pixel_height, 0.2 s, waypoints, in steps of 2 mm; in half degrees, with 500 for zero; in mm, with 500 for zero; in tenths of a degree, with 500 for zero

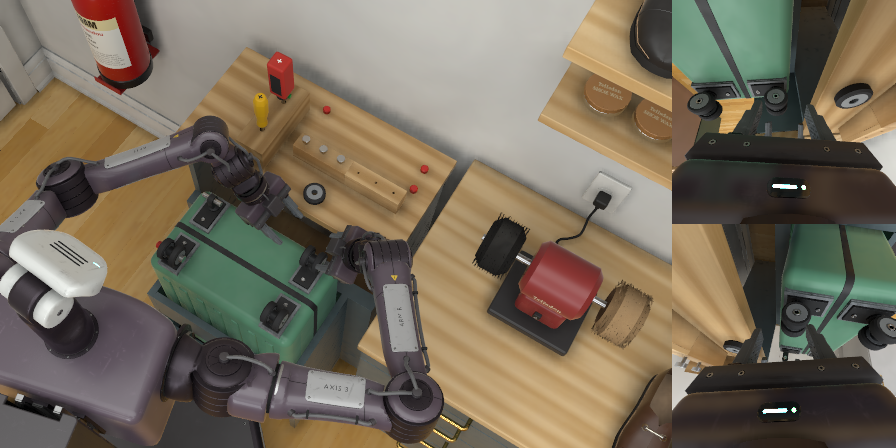R 35 1576 642, -42 83 37, -40 20 -89, 62. L -56 1560 696, 49 84 -22, 58 -13 80, 62. Base. Camera 2448, 3 91 41, 100 -3 0

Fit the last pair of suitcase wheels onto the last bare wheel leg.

R325235446518478464502 L269200462530512508504 B500500500
